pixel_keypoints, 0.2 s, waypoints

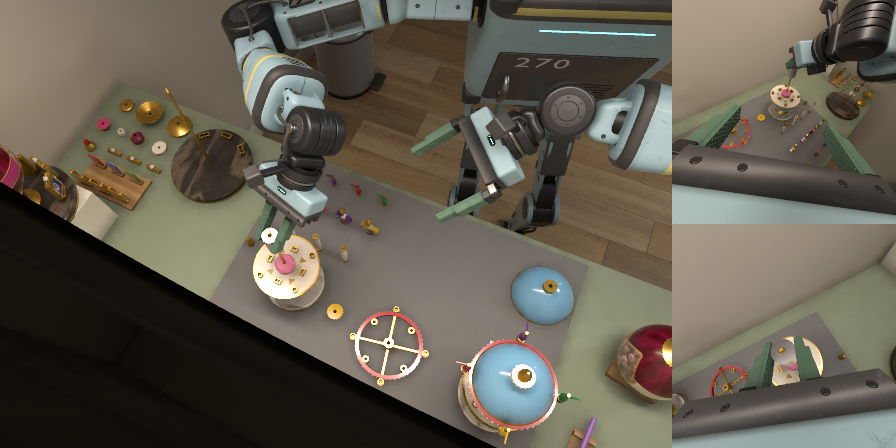R -110 26 872, -38 78 50, -74 -58 34, 27. L 147 -65 795, -79 44 43, -25 -87 43, 110. Base. Camera 1051, -9 -41 -91

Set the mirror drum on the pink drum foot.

R461451542445544541430524537 L667376500 B500500500
